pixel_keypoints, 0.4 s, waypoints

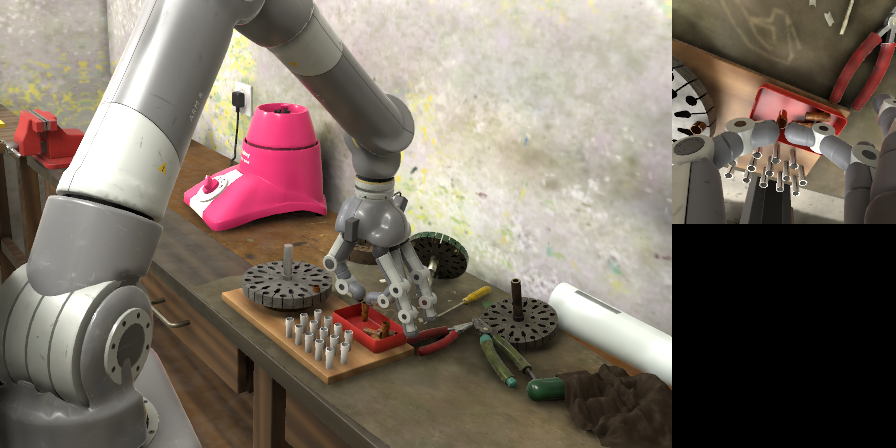R 48 121 1238, -5 94 35, 82 24 -52, 5, tips 0 -17 159, 30 99 174, 0 11 160, -30 98 174. Camera 611, 5 -93 -35

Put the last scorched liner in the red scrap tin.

R509480512499584510523588508t500493500i500520488m500509500r500517490
